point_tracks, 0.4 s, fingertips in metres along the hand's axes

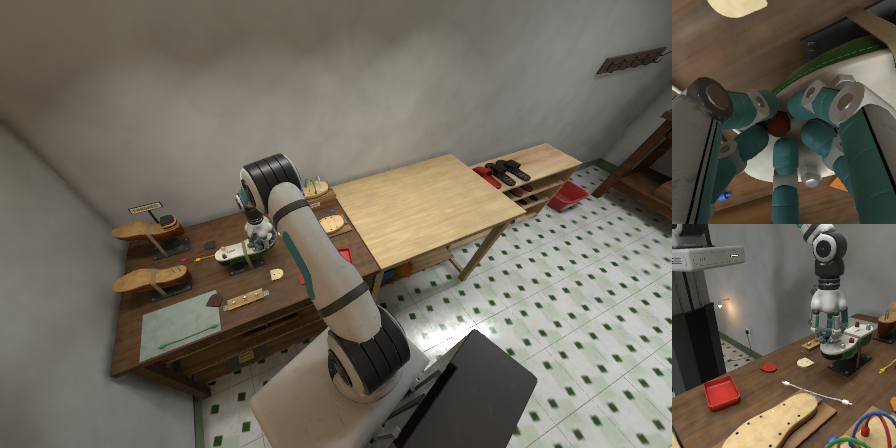R -304 82 1061, -1 66 75, -55 -63 55, 23, tips 0 -20 146, 18 -6 147, 12 16 147, -10 17 147, -20 -3 147. Base. Camera 978, 0 -66 -75
0: (256.6, 223.7, 0.971)
1: (265.2, 245.9, 1.049)
2: (261.1, 239.0, 1.073)
3 thumb: (0.000, -0.020, 0.146)
4 index: (0.018, -0.006, 0.147)
5 middle: (0.012, 0.016, 0.147)
6 ring: (-0.010, 0.017, 0.147)
7 little: (-0.020, -0.003, 0.147)
base: (0.000, 0.000, 0.000)

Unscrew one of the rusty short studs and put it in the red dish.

0: (257.1, 224.1, 0.972)
1: (261.3, 246.7, 1.048)
2: (265.6, 238.9, 1.076)
3 thumb: (0.000, -0.020, 0.147)
4 index: (0.020, -0.005, 0.147)
5 middle: (0.012, 0.015, 0.147)
6 ring: (-0.010, 0.018, 0.147)
7 little: (-0.018, -0.006, 0.147)
